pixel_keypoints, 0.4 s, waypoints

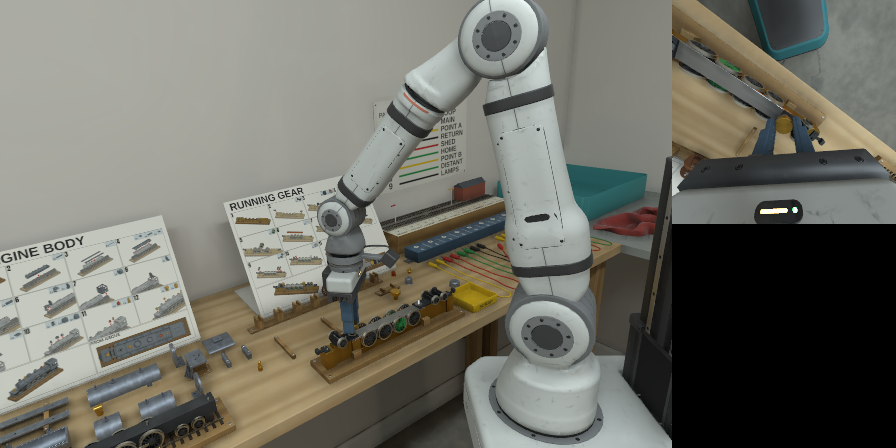R 30 192 845, 9 94 33, -29 34 -90, 24. Base. Camera 1403, -9 -94 -33

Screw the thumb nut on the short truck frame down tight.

R509562499518633506510657490 B501500500
